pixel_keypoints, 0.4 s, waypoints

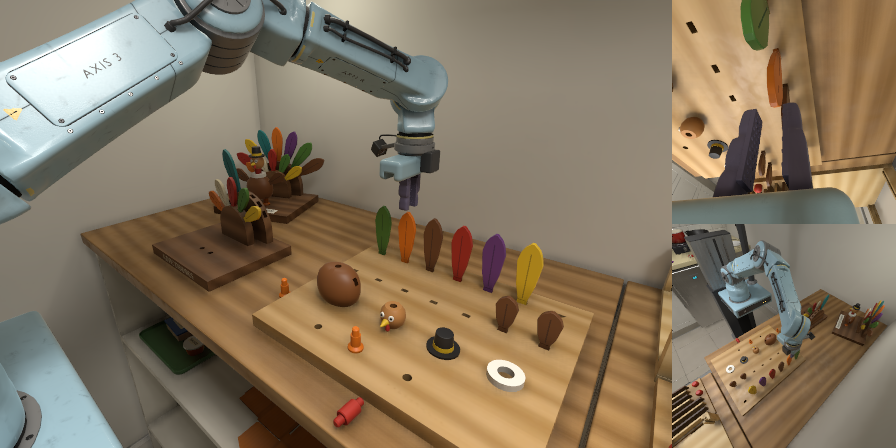R 140 -45 673, 3 93 37, 67 -29 69, 19. Base. Camera 363, -1 -93 -38

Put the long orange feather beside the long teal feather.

R574421533565518533576508531 B500500500
